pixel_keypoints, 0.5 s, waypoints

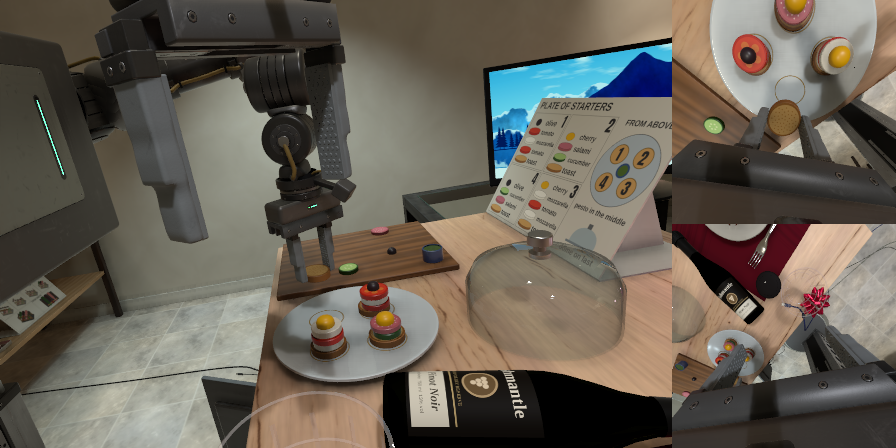R -37 -24 239, 15 94 30, -60 33 -73, 110. L -34 71 655, 15 94 30, -78 30 -55, 43. Base. Camera 349, -15 -94 -30

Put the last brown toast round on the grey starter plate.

R389114503 L467465474465585476494564474 B500500500
